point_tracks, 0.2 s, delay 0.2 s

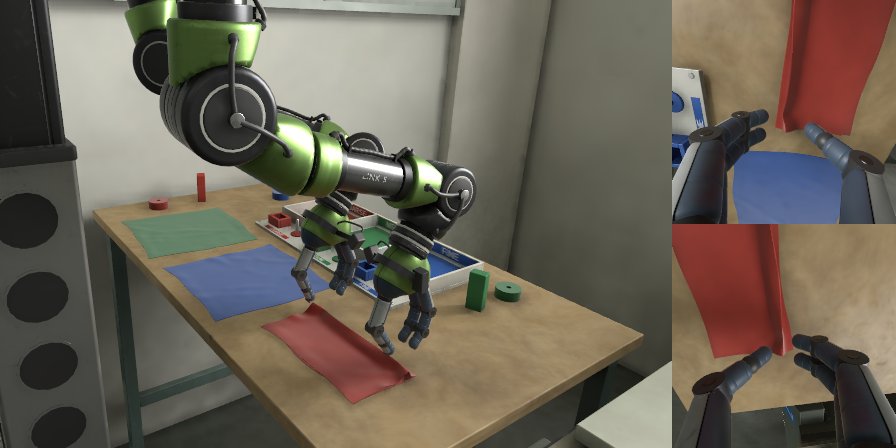R 95 173 844, 2 92 39, 80 -25 55, 22, tips 0 -22 145, 12 17 146, -12 18 146. L -20 111 987, -2 93 37, -80 20 -57, 40, tips 0 31 146, 12 -25 146, -12 -27 146. Base. Camera 513, 4 -93 -35
0: (401.1, 267.6, 0.797)
1: (388.2, 344.5, 0.832)
2: (409.1, 334.2, 0.855)
3: (0.000, -0.022, 0.145)
4: (0.012, 0.017, 0.146)
5: (-0.012, 0.018, 0.146)
10: (325.0, 222.9, 0.943)
11: (309.6, 291.7, 0.970)
12: (337.5, 282.4, 1.004)
13: (0.000, 0.031, 0.146)
14: (0.012, -0.025, 0.146)
15: (-0.012, -0.027, 0.146)
base: (0.000, 0.000, 0.000)

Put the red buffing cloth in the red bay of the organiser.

0: (403.9, 217.9, 0.743)
1: (402.0, 303.8, 0.777)
2: (412.2, 284.8, 0.816)
3: (0.000, -0.023, 0.145)
4: (0.012, 0.022, 0.147)
5: (-0.012, 0.022, 0.147)
10: (330.6, 209.7, 0.894)
11: (320.7, 286.2, 0.910)
12: (335.4, 269.5, 0.968)
13: (0.000, 0.033, 0.145)
14: (0.012, -0.032, 0.146)
15: (-0.012, -0.031, 0.146)
